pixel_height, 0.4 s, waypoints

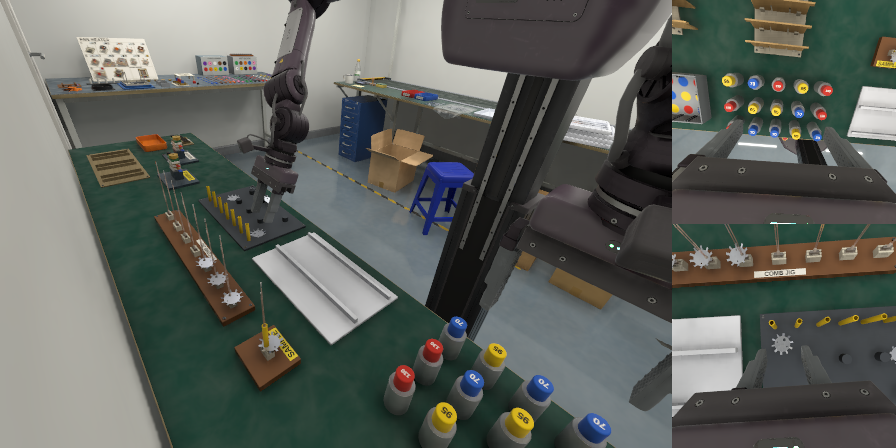R -150 377 615, -29 92 -25, -67 -1 74, 46. L 208 214 168, 0 100 0, -65 0 76, 110. Base. Camera 430, 3 54 84, 100 -6 0

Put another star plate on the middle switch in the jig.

R256215049531488467500 L558336216 B500500500
